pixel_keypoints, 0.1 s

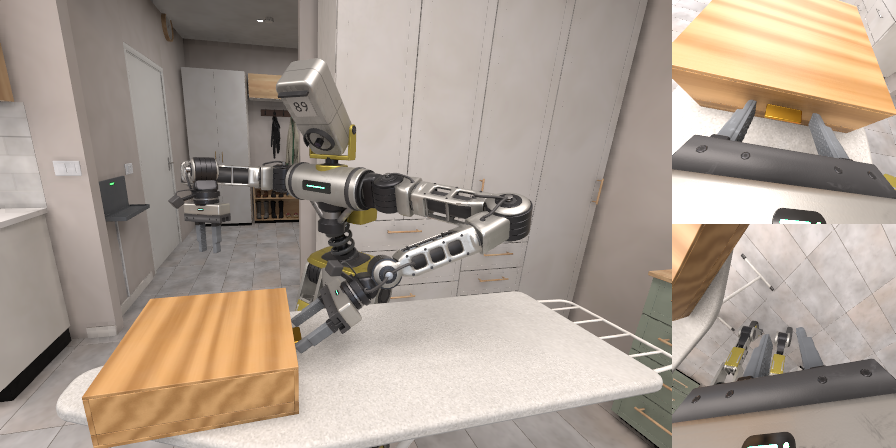R -342 64 829, -1 98 18, -95 -6 29, 35. L -72 216 614, -81 58 -3, -22 -26 94, 75. Base. Camera 1310, 2 -96 -26

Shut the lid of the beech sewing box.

L513606500 B500500500
